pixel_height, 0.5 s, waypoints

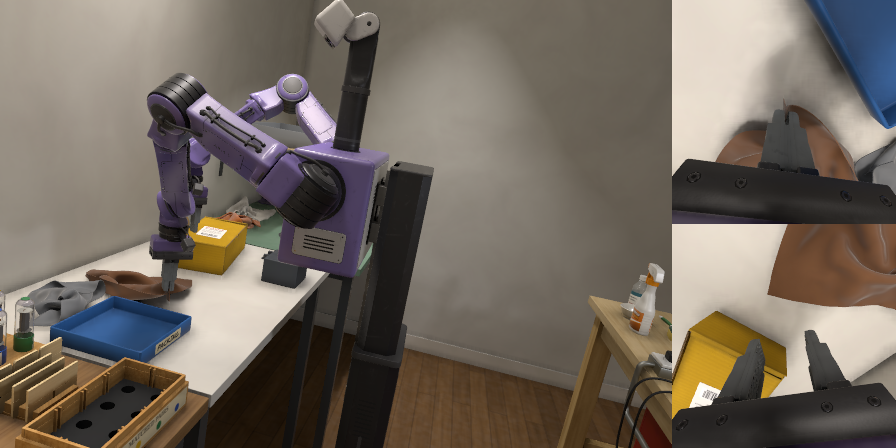R -365 407 1465, 0 100 0, -76 0 -64, 45. L -336 497 1247, 0 100 0, -88 0 -47, 2. Base. Camera 554, 4 22 98, 99 -17 0

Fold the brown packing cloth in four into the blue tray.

R183239115500518500500 L167284057500500500501 B500500500
